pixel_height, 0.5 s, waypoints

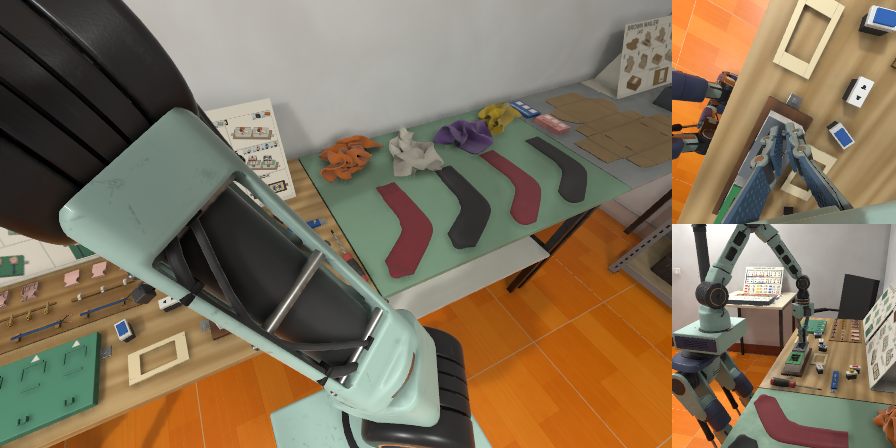R -266 614 298, -1 100 0, -92 -1 39, 8. Base. Camera 687, 0 76 65, 100 0 0

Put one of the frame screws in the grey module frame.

R214303073500634499492 B500500500
